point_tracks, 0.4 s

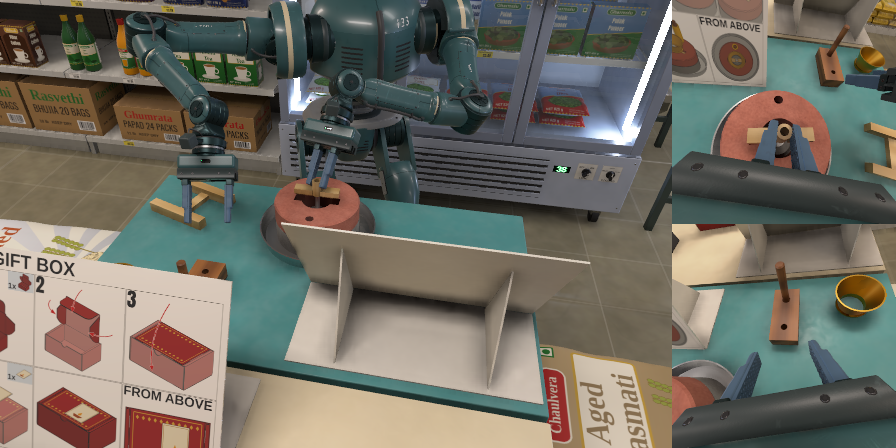R -251 -14 1011, 1 100 -7, -100 1 -3, 67. L -38 -88 1060, -28 96 -5, -91 -26 31, 18. Base. Camera 722, 0 -79 -62
0: (207.4, 155.6, 1.019)
1: (229.0, 215.9, 1.012)
2: (184.7, 216.2, 1.010)
10: (333.0, 124.8, 1.065)
11: (308.0, 178.0, 1.066)
12: (324.8, 182.3, 1.054)
base: (0.000, 0.000, 0.000)

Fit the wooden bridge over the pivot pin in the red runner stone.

10: (333.1, 129.4, 1.072)
11: (312.1, 183.3, 1.069)
12: (320.9, 185.5, 1.063)
